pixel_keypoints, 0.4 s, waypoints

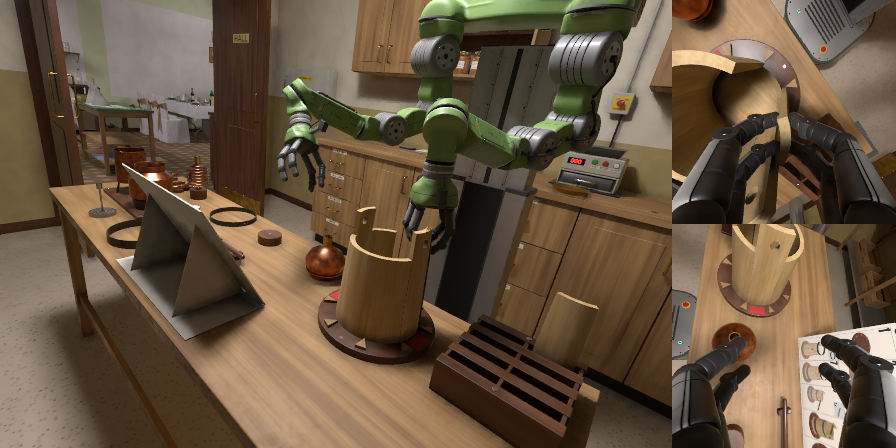R -84 -115 886, 8 96 -28, -59 -18 -78, 83, tips 18 -50 147, 18 50 147, -18 50 147, -18 -50 147. L 194 45 741, -6 93 35, 99 3 10, 4, tips 19 10 145, 18 -11 145, -18 -10 146, -18 10 146. Base. Camera 484, 11 -93 -35

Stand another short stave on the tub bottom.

R464371500t500499501i500500500m500500500r500500500 L596452501591533500582532501t499470481i500544465m500544465r500455465 B500500500
